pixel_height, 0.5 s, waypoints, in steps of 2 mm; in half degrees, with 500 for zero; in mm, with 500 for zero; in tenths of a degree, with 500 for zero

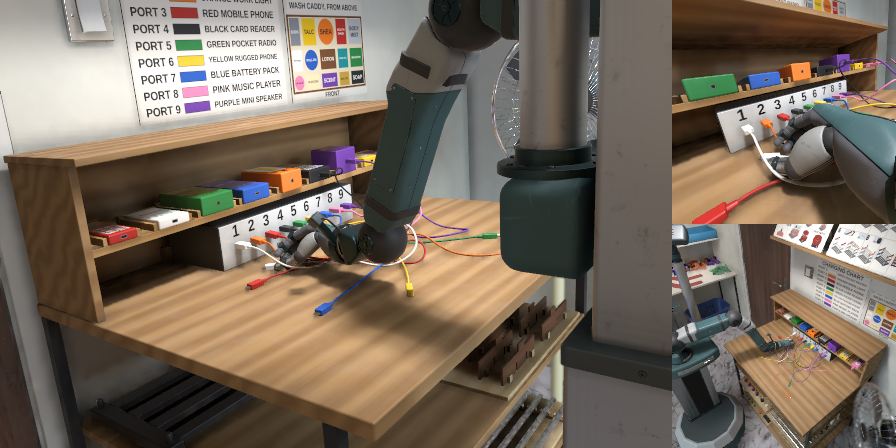R -123 321 1017, -83 53 19, 6 -26 96, 18, tips 16 31 124, 24 63 125, 6 65 125. Base. Camera 1117, -2 25 97, 100 8 0

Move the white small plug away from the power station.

R277252404482504502494t499500500i500499501m500497500
